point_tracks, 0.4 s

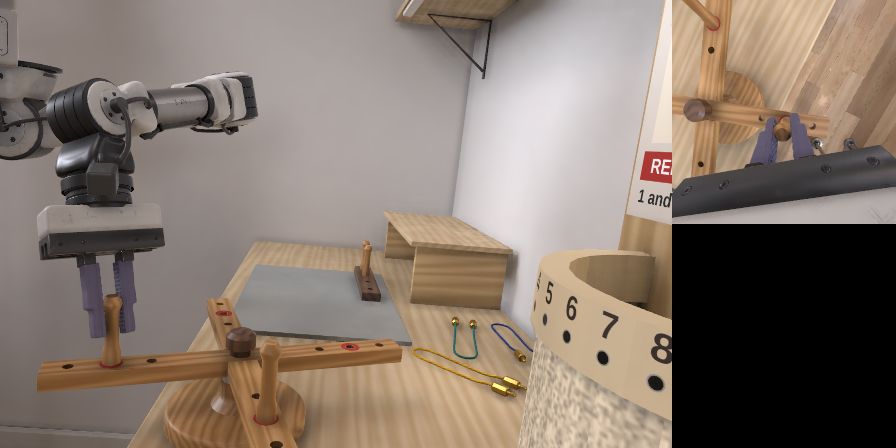R -230 102 516, 15 98 -11, -75 4 -66, 17. Base. Camera 331, 9 -98 -16
0: (99.5, 208.0, 0.529)
1: (129.9, 319.3, 0.528)
2: (91.9, 325.7, 0.503)
base: (0.000, 0.000, 0.000)

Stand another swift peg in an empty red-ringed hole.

0: (99.5, 209.1, 0.529)
1: (140.0, 318.6, 0.535)
2: (80.5, 328.6, 0.497)
